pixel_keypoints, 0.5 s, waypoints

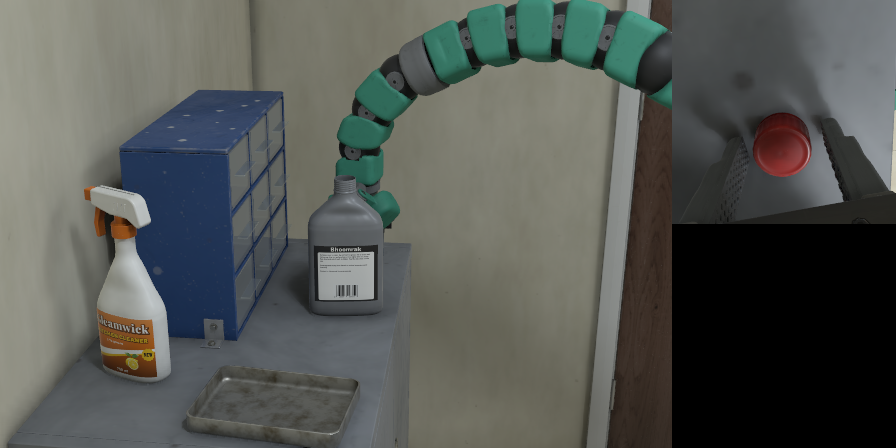R 43 69 1665, 1 94 34, 100 1 -7, 54. Camera 1547, -1 -94 -34

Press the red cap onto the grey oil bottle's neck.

R523461499511556499534556500
